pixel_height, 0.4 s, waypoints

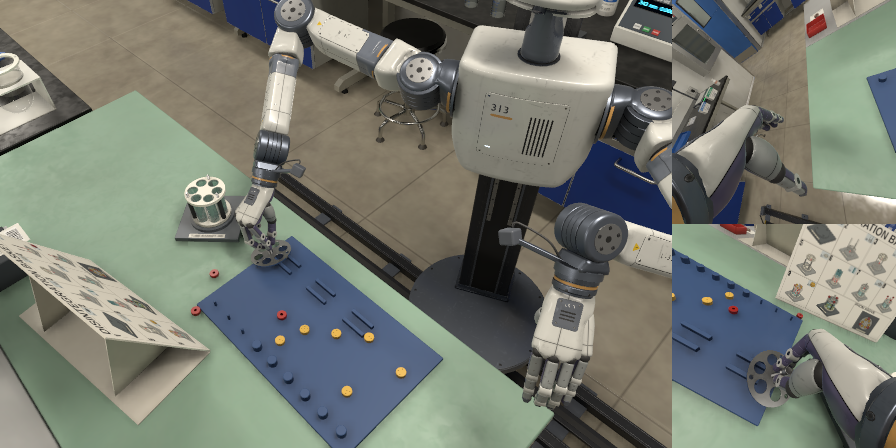R -214 963 824, 17 96 -22, -67 -5 -74, 3, tips 15 34 125, 24 51 126, 6 54 125, -10 40 60, -21 39 54. L 265 778 407, 0 100 0, 36 0 93, 96, tips 15 12 123, 21 -106 124, 4 -106 125, -13 -107 122, -28 -104 102. Base. Camera 1008, -4 74 67, 100 6 0

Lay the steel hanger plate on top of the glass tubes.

R266241051500500500497t502516495i499497498m500496498r500500498l501499500 L536361230 B500500500
